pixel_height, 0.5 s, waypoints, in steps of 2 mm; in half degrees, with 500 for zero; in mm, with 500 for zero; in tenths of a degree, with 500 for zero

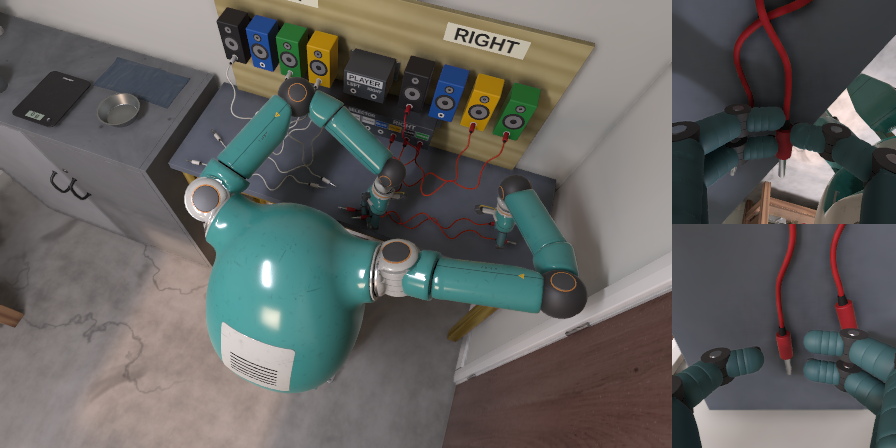R 484 1084 527, 18 98 -5, 29 0 96, 27, tips 0 -23 129, 12 21 130, -12 21 130. L 103 1098 592, -19 98 -2, 12 0 -99, 4, tips 0 12 129, 12 -7 131, -12 -11 131. Base. Camera 1978, 1 89 46, 100 -1 0

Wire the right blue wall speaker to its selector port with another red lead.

R497241430499491500499t500500500i500500500m500501500 L367217440500500500496t500490494i500508496m500509495 B500500500
